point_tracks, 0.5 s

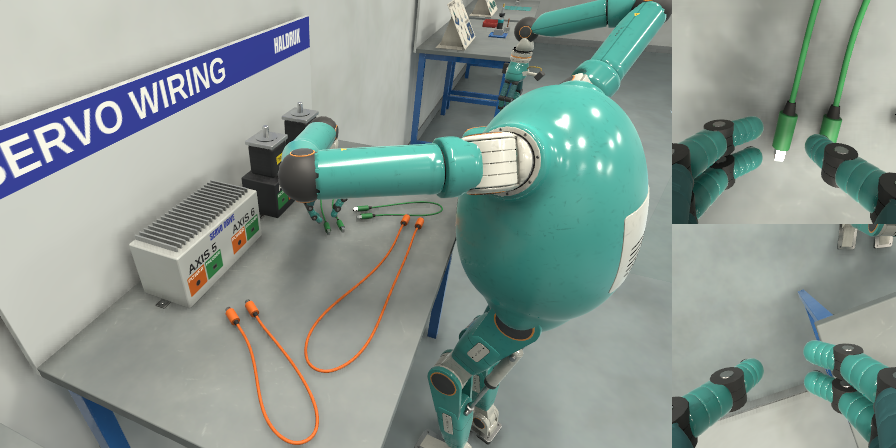R 562 -379 1436, -1 82 57, -67 42 -62, 27, tips 0 -22 145, 12 21 147, -12 21 147. L -27 -27 1184, 2 82 57, 94 -21 28, 28, tips 0 23 146, 12 -22 147, -12 -22 146. Base. Camera 699, 0 -82 -57
0: (516.9, 68.6, 1.368)
1: (511.0, 104.6, 1.450)
2: (504.9, 108.2, 1.421)
3: (0.000, -0.022, 0.145)
4: (0.012, 0.021, 0.147)
5: (-0.012, 0.021, 0.147)
10: (323.5, 173.2, 1.116)
11: (333.3, 211.1, 1.191)
12: (316.4, 214.8, 1.177)
13: (0.000, 0.023, 0.146)
14: (0.012, -0.022, 0.147)
15: (-0.012, -0.022, 0.146)
base: (0.000, 0.000, 0.000)

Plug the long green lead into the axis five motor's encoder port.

10: (308.5, 176.9, 1.118)
11: (331.4, 209.8, 1.189)
12: (315.0, 216.7, 1.187)
15: (-0.012, -0.022, 0.147)
